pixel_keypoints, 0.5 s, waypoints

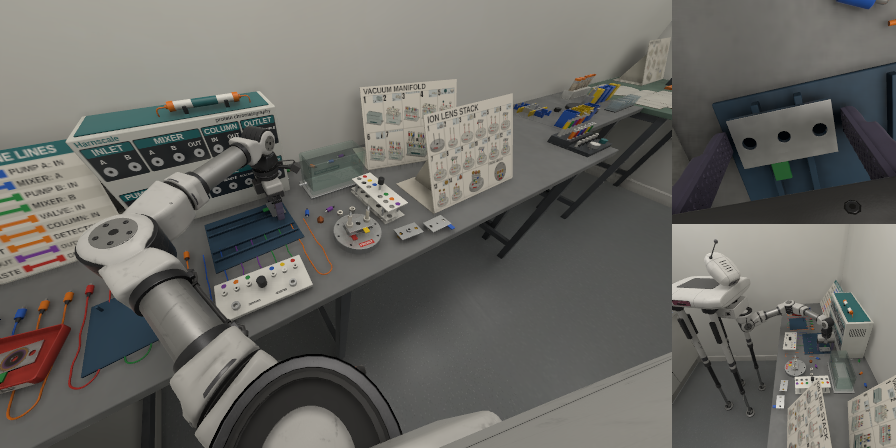R -197 -55 731, 0 70 71, 51 62 -60, 89. Base. Camera 504, 0 -70 -71

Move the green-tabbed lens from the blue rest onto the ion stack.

R431425496435462487443483507
